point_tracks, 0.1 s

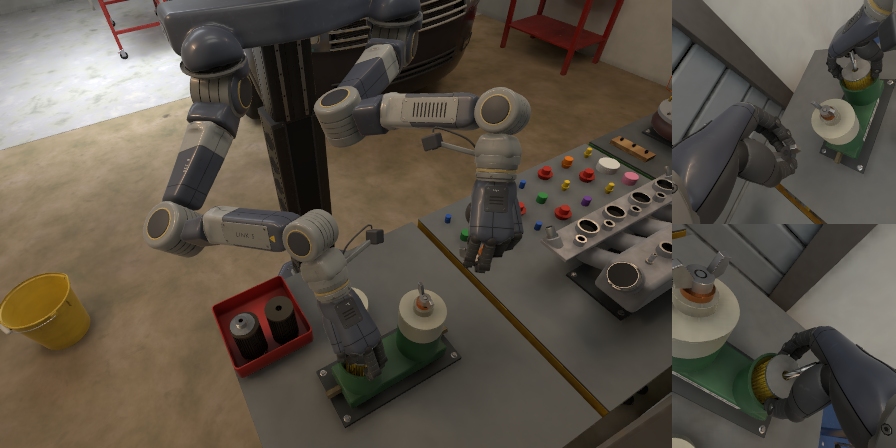R 44 223 691, 6 70 71, 51 60 -62, 54, tips 15 10 124, 24 80 125, 6 80 125, -10 43 56, -22 42 51. L 232 55 672, 6 70 71, 16 -71 68, 11, tips 15 -32 124, 24 -58 125, 6 -59 125, -10 -43 56, -22 -41 51. Base. Camera 1622, -6 -70 -72
0: (359.4, 314.1, 0.605)
1: (349.1, 334.3, 0.714)
2: (372.3, 368.2, 0.668)
3: (0.015, 0.010, 0.124)
4: (0.024, 0.080, 0.125)
5: (0.006, 0.080, 0.125)
6: (-0.010, 0.043, 0.056)
7: (-0.022, 0.042, 0.051)
10: (486.9, 203.9, 0.586)
11: (471.0, 248.7, 0.682)
12: (472.5, 262.9, 0.661)
13: (0.015, -0.032, 0.124)
14: (0.024, -0.058, 0.125)
15: (0.006, -0.059, 0.125)
16: (-0.010, -0.043, 0.056)
17: (-0.022, -0.041, 0.051)
base: (0.000, 0.000, 0.000)

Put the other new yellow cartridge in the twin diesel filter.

0: (359.5, 311.7, 0.600)
1: (348.1, 331.1, 0.711)
2: (373.6, 368.1, 0.661)
3: (0.015, 0.006, 0.124)
4: (0.024, 0.084, 0.125)
5: (0.006, 0.084, 0.125)
6: (-0.010, 0.044, 0.056)
7: (-0.021, 0.041, 0.052)
10: (487.0, 203.9, 0.586)
11: (471.4, 251.3, 0.678)
12: (472.3, 260.3, 0.665)
13: (0.015, -0.042, 0.122)
14: (0.023, -0.054, 0.124)
15: (0.006, -0.052, 0.122)
16: (-0.010, -0.042, 0.056)
